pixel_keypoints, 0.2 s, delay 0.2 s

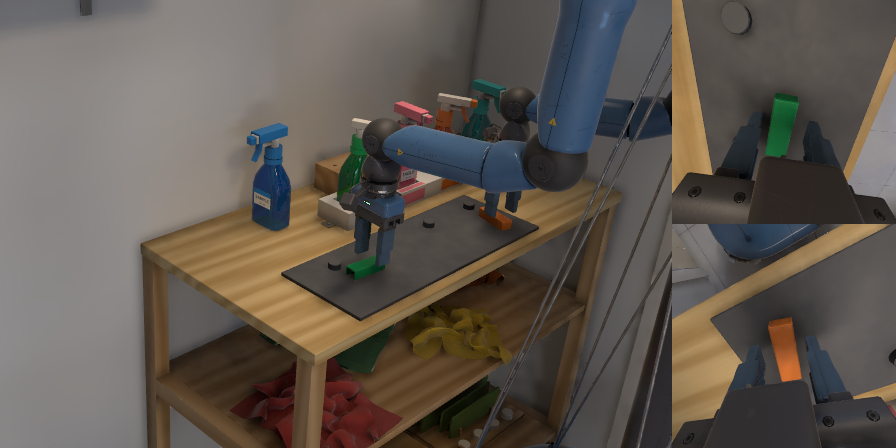R 345 -35 1863, -7 89 44, -86 17 -48, 46. L 67 52 1649, -7 89 45, 65 38 -66, 46. Base. Camera 828, 7 -89 -45

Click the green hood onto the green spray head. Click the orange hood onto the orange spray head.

R670409506668486502654490509 L540469507540561512527549500 B500500500
